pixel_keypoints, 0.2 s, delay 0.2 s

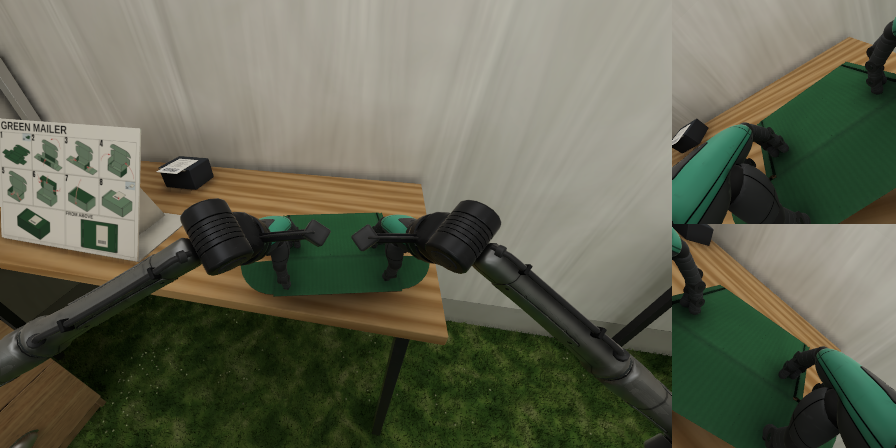R 91 68 488, -12 68 73, -9 -74 67, 63, tips 15 14 124, 24 87 125, 8 97 124, -10 40 64, -21 39 57. L -88 71 481, 11 69 72, -1 72 -69, 76, tips 15 -1 125, 24 -92 126, 7 -93 125, -10 -40 66, -21 -39 59. Base. Head 0 21. Camera 1203, 0 -81 -59

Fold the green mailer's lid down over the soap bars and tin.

R562481531552583492542530517t500490500i500503500m498490502r500500502l500500502 L436480529449584503456530508t500500500i500500500m498502501r500500500l500500500 B500500500 E501501
